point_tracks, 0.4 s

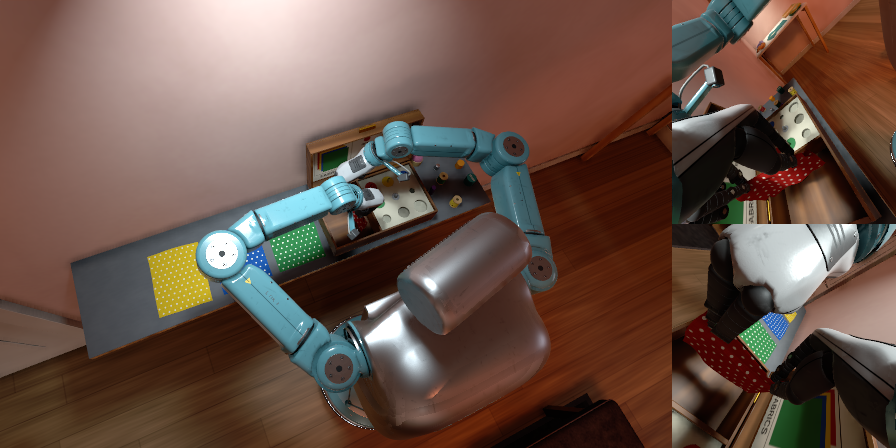R 24 -119 1092, -18 18 97, -91 34 -23, 0, tips 13 32 124, 21 42 122, 6 45 63. L 78 -30 1058, -11 35 93, -85 45 -27, 0, tips 14 -37 125, 17 -51 125, 6 -44 65. Base. Camera 1136, 9 -38 -92
0: (353.1, 167.7, 0.975)
1: (346.6, 180.0, 1.094)
2: (340.2, 182.2, 1.089)
3: (0.013, 0.032, 0.124)
4: (0.021, 0.042, 0.122)
5: (0.006, 0.045, 0.063)
10: (372.1, 193.8, 0.946)
11: (360.4, 213.8, 1.055)
12: (366.5, 210.5, 1.061)
13: (0.014, -0.037, 0.125)
14: (0.017, -0.051, 0.125)
15: (0.006, -0.044, 0.065)
base: (0.000, 0.000, 0.000)

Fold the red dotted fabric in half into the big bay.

0: (352.7, 167.8, 0.975)
1: (346.3, 180.0, 1.094)
2: (339.9, 182.2, 1.089)
3: (0.016, 0.045, 0.121)
4: (0.019, 0.035, 0.119)
10: (371.7, 194.1, 0.946)
11: (360.2, 214.0, 1.055)
12: (366.2, 210.8, 1.060)
13: (0.016, -0.048, 0.122)
14: (0.019, -0.041, 0.122)
15: (0.006, -0.044, 0.066)
base: (0.000, -0.028, -0.001)
